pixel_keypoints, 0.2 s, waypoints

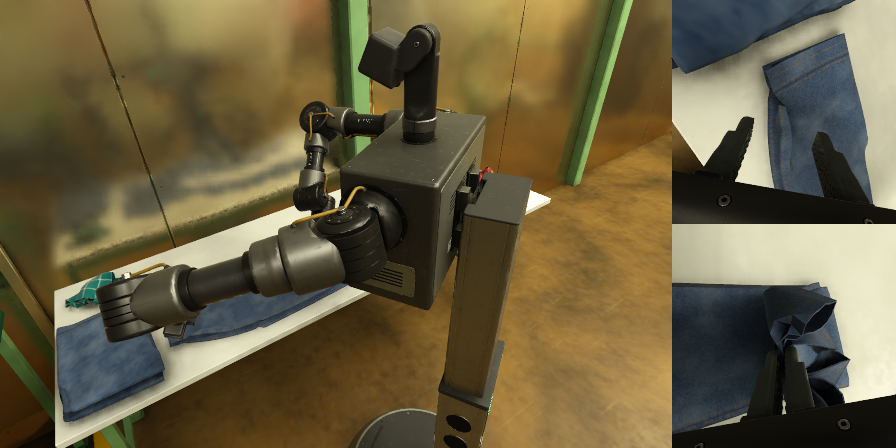R -18 43 1402, 10 43 90, 77 -61 20, 5. L -446 291 1142, -25 45 86, 9 -87 48, 56. Base. Camera 964, -7 -84 -54

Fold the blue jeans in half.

R481507496485529498489525496 L342632500 B500500500
